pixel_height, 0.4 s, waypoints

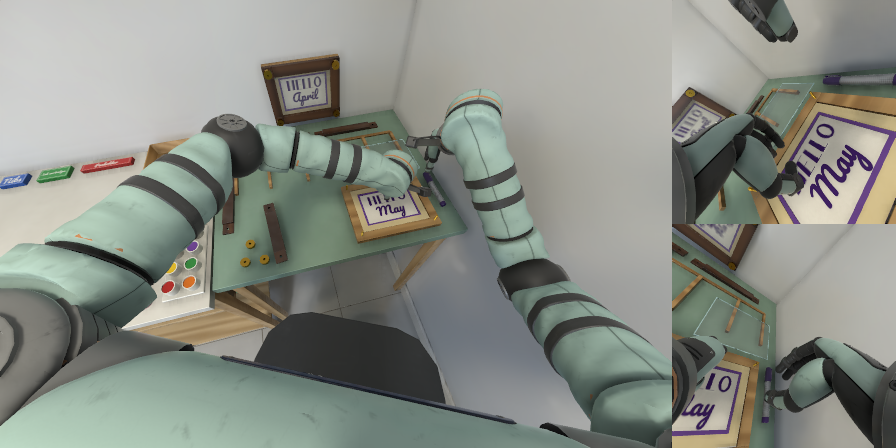R 218 398 406, 0 100 1, 27 -1 96, 26, tips 13 20 104, 18 58 105, 4 58 105. L 133 504 407, 3 100 2, -10 3 -99, 13, tips 15 -22 91, 14 -58 91, 6 -36 62. Base. Head 10 53. Camera 572, -2 86 51, 100 2 0

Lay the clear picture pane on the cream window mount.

R427163172499499500499t500501500i500499500m500500500 L384187068500504500500t500500500i500500500m500500499 B500500500
